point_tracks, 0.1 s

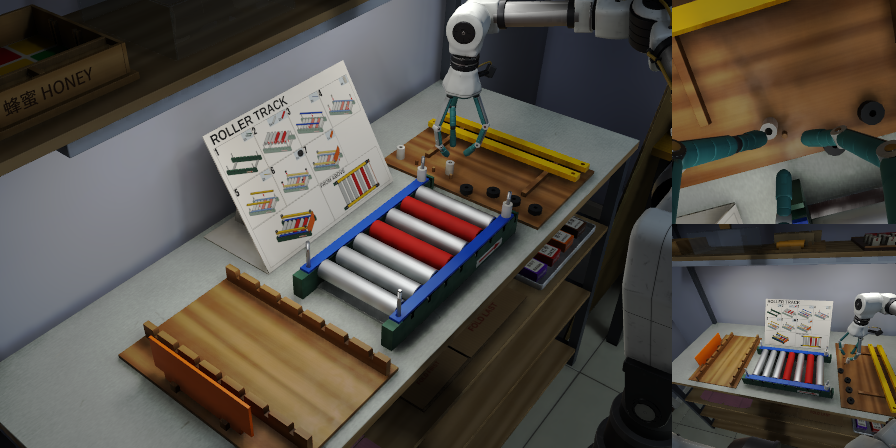R 271 -171 1711, 1 80 60, 8 60 -80, 37, tips 0 -25 200, 22 12 199, -22 12 200. Base. Camera 1815, -1 -79 -61
0: (459.4, 100.3, 1.639)
1: (452.0, 141.2, 1.734)
2: (457.1, 154.3, 1.688)
3: (0.000, -0.025, 0.200)
4: (0.022, 0.012, 0.199)
5: (-0.022, 0.012, 0.200)
base: (0.000, 0.000, 0.000)

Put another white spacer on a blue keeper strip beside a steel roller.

0: (455.2, 101.7, 1.659)
1: (447.9, 141.7, 1.754)
2: (453.0, 154.9, 1.709)
3: (0.000, -0.025, 0.199)
4: (0.021, 0.012, 0.199)
5: (-0.022, 0.013, 0.200)
